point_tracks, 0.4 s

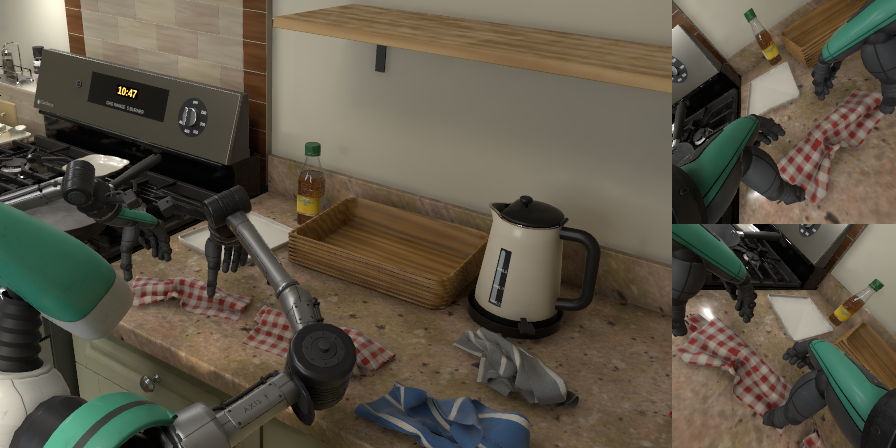R -227 101 1349, -18 90 40, 1 -41 91, 84, tips 15 -2 124, 21 96 125, 4 96 125, -13 97 122, -28 98 106. L -365 78 1381, 7 94 34, -51 33 -79, 84, tips 15 3 124, 21 -96 125, 4 -97 125, -13 -97 122, -27 -95 107. Base. Camera 1638, 4 -91 -42
0: (222.1, 219.5, 1.301)
1: (210.2, 290.2, 1.302)
2: (219.4, 264.1, 1.396)
3: (0.015, -0.002, 0.124)
4: (0.021, 0.096, 0.125)
5: (0.004, 0.096, 0.125)
6: (-0.013, 0.097, 0.122)
7: (-0.028, 0.098, 0.106)
10: (135.8, 204.6, 1.340)
11: (126.2, 273.6, 1.340)
12: (165.0, 253.4, 1.422)
13: (0.015, 0.003, 0.124)
14: (0.021, -0.096, 0.125)
15: (0.004, -0.097, 0.125)
16: (-0.013, -0.097, 0.122)
17: (-0.027, -0.095, 0.107)
base: (0.000, 0.000, 0.000)

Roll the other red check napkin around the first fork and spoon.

0: (220.8, 220.0, 1.302)
1: (209.1, 290.8, 1.303)
2: (218.0, 264.3, 1.398)
3: (0.015, -0.003, 0.124)
4: (0.021, 0.097, 0.125)
5: (0.004, 0.097, 0.125)
10: (135.4, 204.9, 1.340)
11: (125.4, 274.1, 1.339)
12: (164.8, 253.4, 1.423)
13: (0.015, 0.004, 0.124)
14: (0.021, -0.098, 0.125)
16: (-0.013, -0.098, 0.121)
17: (-0.028, -0.098, 0.106)
